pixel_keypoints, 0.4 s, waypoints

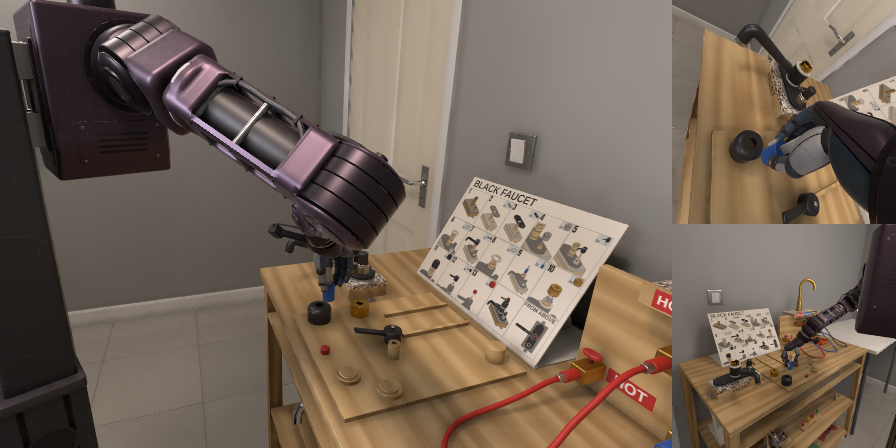R -18 119 816, -3 95 31, 35 -28 89, 18, tips 13 25 104, 18 55 105, 3 57 105, -11 51 102, -23 52 92. Base. Camera 474, 3 -95 -31

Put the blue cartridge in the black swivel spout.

R504460598504541604502535587t501514496i499494498m500496498 B500500500
